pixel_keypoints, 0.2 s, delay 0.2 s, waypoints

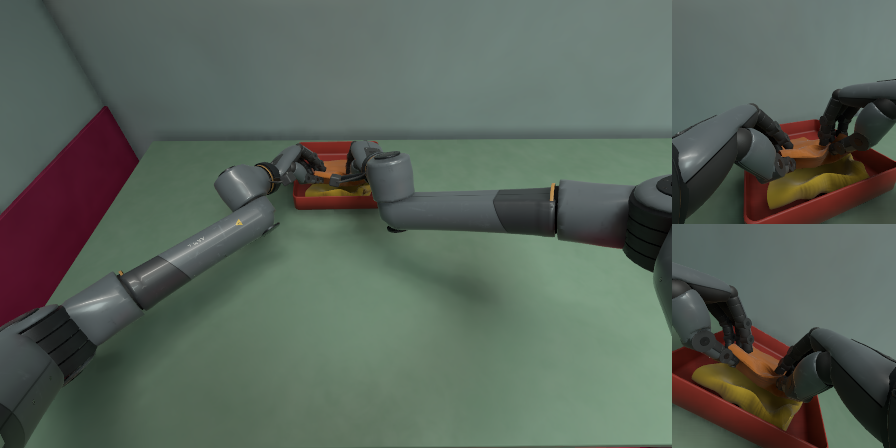R 39 -118 739, -18 33 93, -1 -94 33, 0, tips 15 41 122, 24 55 125, 6 57 125, -13 50 121. L -42 -121 743, 65 25 72, 2 94 -34, 12, tips 17 -32 123, 25 -59 126, 6 -62 126, -14 -60 122. Base. Head 0 49. Camera 540, 0 -66 -75

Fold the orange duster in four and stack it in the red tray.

R529385502516433501515421501t504515494i499490496m500495498r500500500 L442392498481438492482409503t500510500i502488499m500490499r499489499 B500500500
